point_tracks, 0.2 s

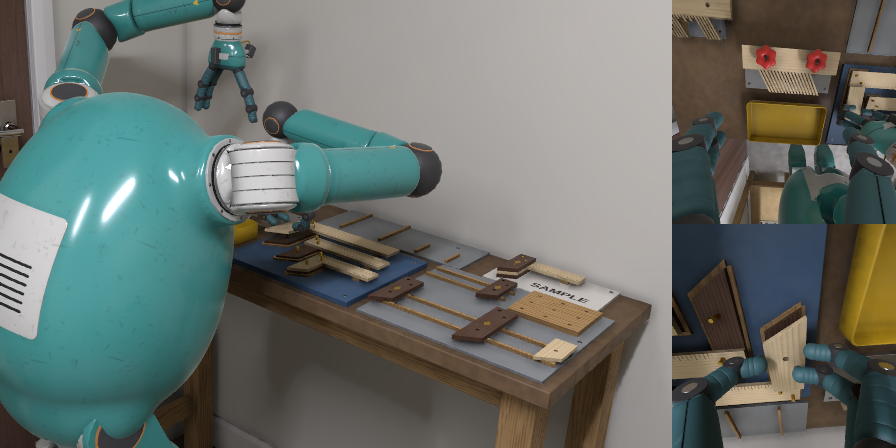R -99 6 1753, 2 87 48, -78 -29 56, 29, tips 0 -25 130, 12 27 132, -12 15 128. L -231 -243 1819, -6 94 34, 79 25 -56, 126, tips 0 75 145, 12 -74 147, -12 -74 147. Base. Camera 640, 5 -94 -34
0: (283.5, 173.0, 1.695)
1: (295.5, 229.5, 1.739)
2: (277.8, 222.6, 1.767)
3: (0.000, -0.025, 0.130)
4: (0.012, 0.027, 0.132)
5: (-0.012, 0.015, 0.128)
10: (226.6, 51.3, 1.778)
11: (251.1, 114.5, 1.778)
12: (201.5, 102.3, 1.860)
13: (0.000, 0.075, 0.145)
14: (0.012, -0.074, 0.147)
15: (-0.012, -0.074, 0.147)
base: (0.000, 0.000, 0.000)

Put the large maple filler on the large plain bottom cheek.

0: (281.5, 174.3, 1.688)
1: (292.9, 228.3, 1.743)
2: (280.7, 223.3, 1.762)
3: (0.000, -0.019, 0.127)
4: (0.012, 0.015, 0.127)
5: (-0.012, 0.016, 0.128)
10: (226.6, 51.3, 1.778)
11: (251.2, 114.5, 1.778)
12: (201.6, 102.3, 1.859)
